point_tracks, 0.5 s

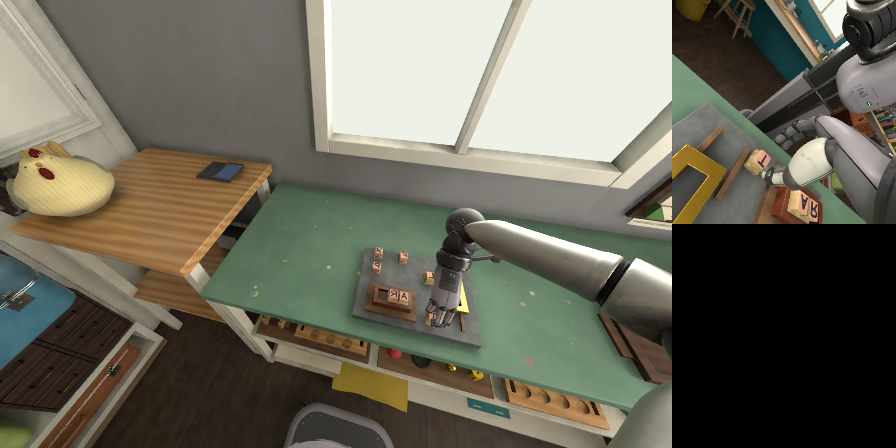R 229 194 502, 0 70 71, -38 66 -65, 36, tips 12 15 105, 20 64 106, 6 64 106, -8 34 55. Base. Camera 574, 0 -70 -72
0: (458.6, 282.3, 0.416)
1: (438.4, 298.6, 0.520)
2: (436.3, 321.5, 0.484)
3: (0.012, 0.015, 0.105)
4: (0.020, 0.064, 0.106)
5: (0.006, 0.064, 0.106)
6: (-0.008, 0.034, 0.055)
base: (0.000, 0.000, 0.000)

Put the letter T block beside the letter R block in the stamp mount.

0: (453.8, 288.0, 0.430)
1: (435.2, 304.0, 0.532)
2: (433.4, 323.0, 0.502)
3: (0.013, 0.021, 0.104)
4: (0.020, 0.060, 0.105)
5: (0.005, 0.060, 0.105)
